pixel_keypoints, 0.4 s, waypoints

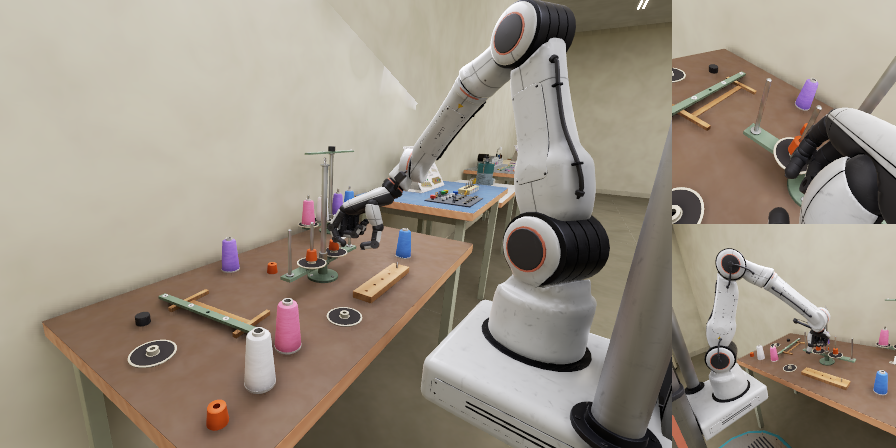R 47 71 963, -16 99 -1, -93 -15 33, 23, tips 23 36 154, 24 97 157, 9 62 105, -14 57 93, -30 55 85. Base. Camera 458, 3 -96 -27

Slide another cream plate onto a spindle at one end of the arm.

R517541410517612394504609389t500500500i500501500m500500500r500500500l501500500 B500500500
